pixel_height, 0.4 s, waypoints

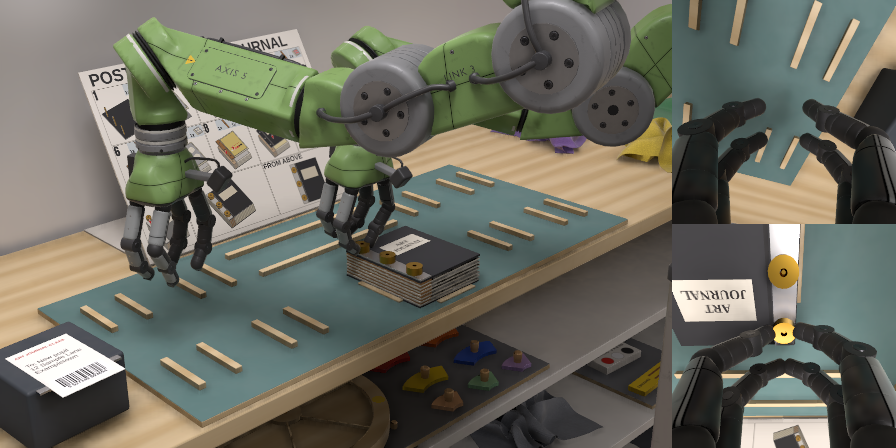R 14 560 1309, -8 99 9, -73 0 -69, 14, tips 17 -14 146, 18 15 146, -18 5 143, -18 -5 143. L -209 516 1132, 0 100 0, -48 0 -88, 32, tips 18 24 147, 18 -24 146, -18 -24 147, -18 24 146. Base. Camera 626, -1 38 92, 100 2 0

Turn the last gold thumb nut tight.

R357237063500552500486t502525488i500465480m500477486r500523486 L171264109500500500500t500499500i500499501m500500500r500499500 B500500500
